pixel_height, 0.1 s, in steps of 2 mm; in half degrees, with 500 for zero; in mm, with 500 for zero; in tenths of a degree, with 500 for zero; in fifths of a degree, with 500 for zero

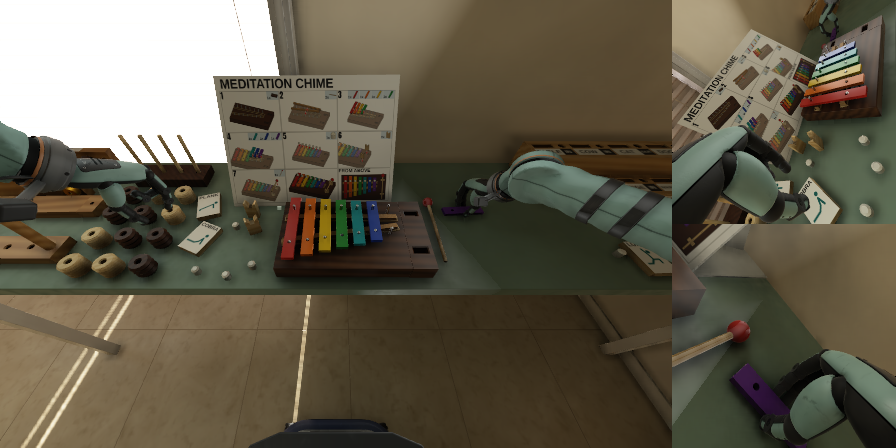R 332 440 423, 1 100 0, -9 0 100, 20, tips 13 22 105, 18 54 105, 3 54 105. L -301 284 266, 0 100 0, -58 0 -82, 17, tips 12 -19 105, 12 -60 106, 5 -37 62. Base. Head 0 34. Camera 1234, 0 77 64, 100 0 0

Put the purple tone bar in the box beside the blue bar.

R467199412501497500485t501511497i500494498m500497499 L154210475500500500501t500500500i500500500m500500500 B500500500 E500500
